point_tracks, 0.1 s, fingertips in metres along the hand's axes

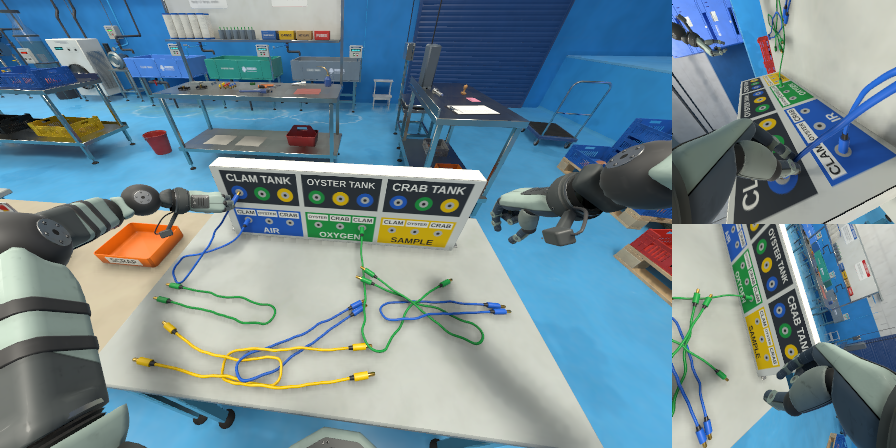R 322 16 424, 19 69 69, -32 -63 71, 10, tips 13 23 105, 13 56 105, 5 37 63, -8 34 55. L -314 -53 663, 15 -8 99, -99 -3 15, 0, tips 11 -30 106, 14 -45 106, 6 -38 53, -9 -36 47. Base. Head 7 41. Camera 1369, 0 -75 -66
0: (531.2, 178.6, 0.341)
1: (512.0, 236.7, 0.413)
2: (498.3, 226.3, 0.435)
3 thumb: (0.013, 0.023, 0.105)
4 index: (0.013, 0.056, 0.105)
5 middle: (0.005, 0.037, 0.063)
6 ring: (-0.008, 0.034, 0.055)
10: (198.5, 205.3, 0.545)
11: (225.8, 205.1, 0.665)
12: (232.0, 205.2, 0.662)
13 thumb: (0.011, -0.030, 0.106)
14 index: (0.014, -0.045, 0.106)
15 middle: (0.006, -0.038, 0.053)
16 ring: (-0.009, -0.036, 0.047)
base: (0.000, 0.000, 0.000)
head: (0.116, 0.723)

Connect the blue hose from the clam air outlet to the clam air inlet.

0: (531.5, 178.8, 0.341)
1: (512.1, 236.7, 0.414)
2: (498.6, 226.4, 0.435)
4 index: (0.013, 0.055, 0.106)
5 middle: (0.005, 0.036, 0.063)
6 ring: (-0.008, 0.034, 0.056)
10: (200.4, 198.8, 0.539)
11: (227.1, 201.9, 0.659)
12: (233.5, 202.0, 0.656)
13 thumb: (0.016, -0.060, 0.093)
14 index: (0.019, -0.019, 0.093)
16 ring: (-0.009, -0.035, 0.047)
